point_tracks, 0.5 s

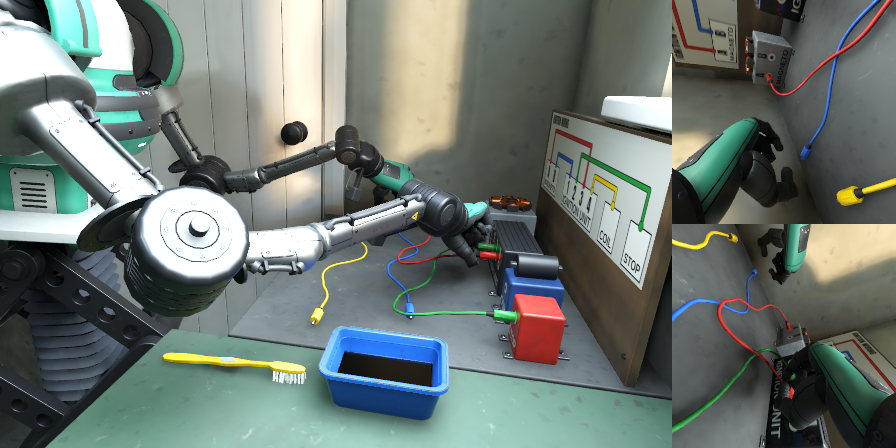R 243 59 756, 57 72 39, 20 -58 79, 0, tips 18 39 106, 19 51 107, 6 44 68, -10 40 61, -21 40 55. L 141 -42 1023, 8 51 86, -99 -5 12, 14, tips 17 -26 107, 17 -67 108, 6 -43 74, -10 -40 66, -22 -39 60. Base. Camera 329, 1 -95 -32
0: (442.2, 205.6, 0.710)
1: (475.6, 260.6, 0.748)
2: (475.0, 253.2, 0.764)
3: (0.018, 0.039, 0.106)
4: (0.019, 0.051, 0.107)
5: (0.006, 0.044, 0.068)
6: (-0.010, 0.040, 0.061)
7: (-0.021, 0.040, 0.055)
10: (397.3, 174.4, 0.920)
11: (387.7, 204.9, 1.026)
12: (402.4, 205.5, 1.021)
13: (0.017, -0.026, 0.107)
14: (0.017, -0.067, 0.108)
15: (0.006, -0.043, 0.074)
16: (-0.010, -0.040, 0.066)
17: (-0.022, -0.039, 0.060)
base: (0.000, 0.000, 0.000)

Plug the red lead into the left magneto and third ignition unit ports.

0: (450.7, 206.3, 0.704)
1: (484.4, 261.4, 0.742)
2: (483.7, 253.9, 0.758)
3: (0.018, 0.043, 0.104)
4: (0.020, 0.046, 0.105)
5: (0.006, 0.044, 0.067)
6: (-0.010, 0.042, 0.059)
7: (-0.021, 0.040, 0.054)
10: (398.0, 174.9, 0.921)
11: (388.3, 205.3, 1.026)
12: (403.1, 206.0, 1.022)
15: (0.007, -0.043, 0.075)
16: (-0.010, -0.041, 0.066)
17: (-0.021, -0.039, 0.059)
